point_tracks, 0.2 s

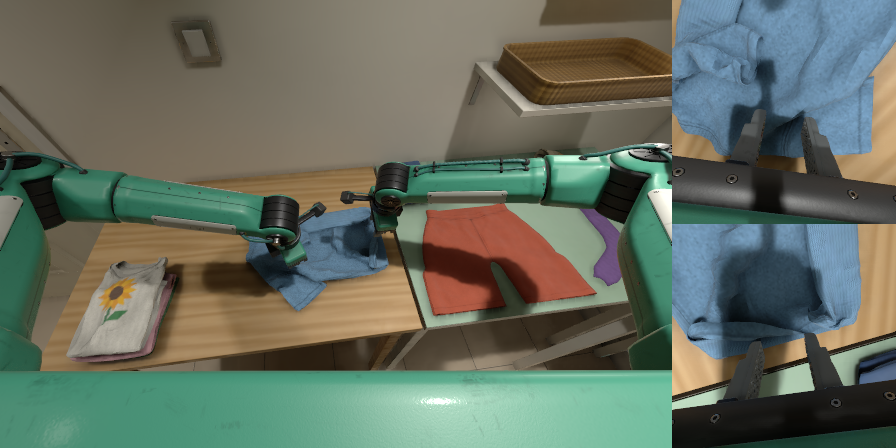R 109 3 753, -4 40 91, -12 -91 40, 40. L -113 78 698, -3 42 91, 48 80 -35, 35. Base. Head 0 53. Camera 693, 0 -60 -80
0: (383.4, 203.8, 0.644)
1: (376.6, 234.3, 0.742)
2: (372.6, 214.4, 0.765)
10: (284.6, 235.8, 0.589)
11: (295.6, 262.7, 0.689)
12: (286.3, 244.4, 0.708)
base: (0.000, 0.000, 0.000)
head: (-0.001, 0.921)

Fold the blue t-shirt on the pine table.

0: (387.4, 213.5, 0.626)
1: (380.7, 246.1, 0.718)
2: (376.3, 225.9, 0.746)
10: (287.7, 246.1, 0.573)
11: (300.0, 275.1, 0.667)
12: (288.2, 257.8, 0.688)
head: (-0.003, 0.921)
